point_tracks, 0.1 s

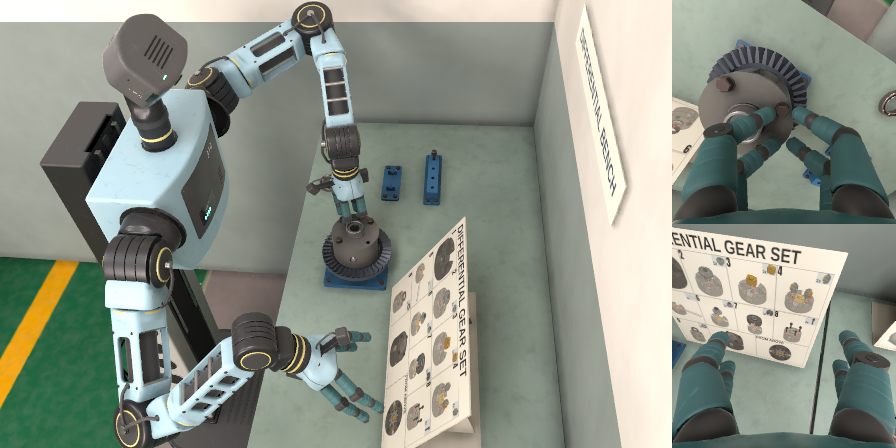R 46 255 1057, 76 36 54, 12 74 -66, 112, tips 18 -66 131, 19 65 131, -19 65 132, -19 -66 131. L 33 -26 1466, 9 66 75, -30 -70 65, 16, tips 19 16 131, 19 -16 130, -19 -11 128, -19 10 128. Base. Camera 1223, -8 -66 -75
0: (306.1, 357.1, 0.993)
1: (356.5, 340.5, 1.101)
2: (368.4, 410.9, 1.014)
3: (0.018, -0.066, 0.131)
4: (0.019, 0.065, 0.131)
5: (-0.019, 0.065, 0.132)
6: (-0.019, -0.066, 0.131)
10: (345.3, 175.4, 1.376)
11: (346.8, 206.7, 1.478)
12: (351.7, 217.4, 1.455)
13: (0.019, 0.016, 0.131)
14: (0.019, -0.016, 0.130)
15: (-0.019, -0.011, 0.128)
16: (-0.019, 0.010, 0.128)
base: (0.000, 0.000, 0.000)

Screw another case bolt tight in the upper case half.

0: (306.2, 357.0, 0.993)
1: (356.6, 340.6, 1.101)
2: (368.5, 410.7, 1.014)
10: (343.6, 172.4, 1.378)
11: (342.5, 205.0, 1.478)
12: (352.5, 213.2, 1.458)
